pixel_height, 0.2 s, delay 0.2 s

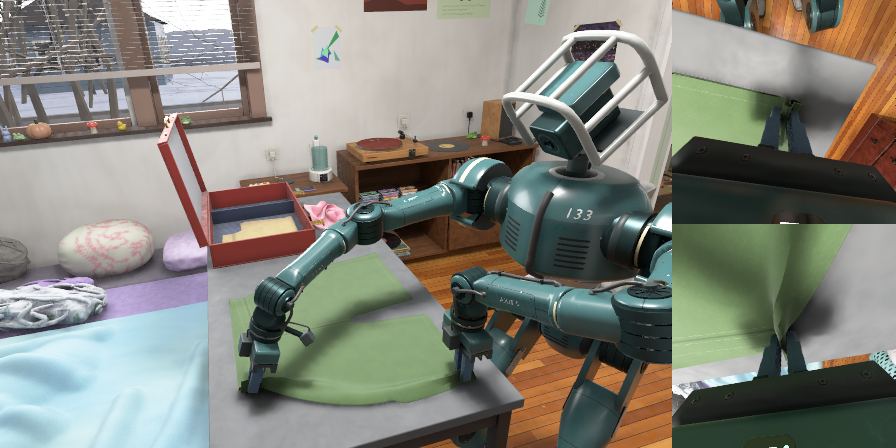R -202 649 679, -30 95 -8, 28 1 -96, 10. L 233 652 694, -1 100 0, 27 0 -96, 12. Base. Camera 666, -2 40 92, 100 5 0

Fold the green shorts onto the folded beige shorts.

R252382012500500499497 L460369013500500499494 B500500500
